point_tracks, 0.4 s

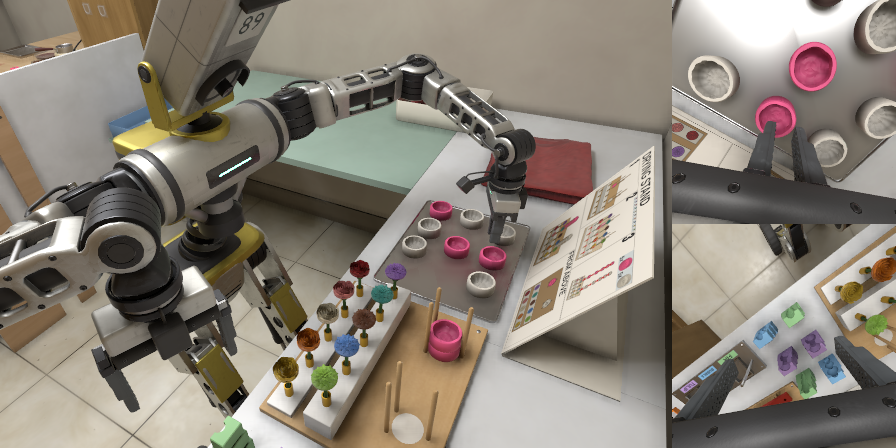R -181 172 520, 4 80 60, 80 -39 45, 110. L 347 21 967, 4 80 60, 15 -59 79, 20. Base. Camera 1489, -4 -80 -60
0: (151.5, 298.1, 0.448)
1: (125.2, 400.4, 0.491)
2: (231.5, 341.0, 0.550)
10: (503.6, 185.9, 0.896)
11: (492.0, 227.1, 0.983)
12: (494.4, 238.2, 0.951)
base: (0.000, 0.000, 0.000)

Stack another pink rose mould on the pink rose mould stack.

0: (151.6, 298.1, 0.448)
1: (125.3, 400.4, 0.491)
2: (231.6, 341.1, 0.550)
10: (503.0, 190.6, 0.916)
11: (491.8, 230.3, 1.004)
12: (494.6, 241.3, 0.972)
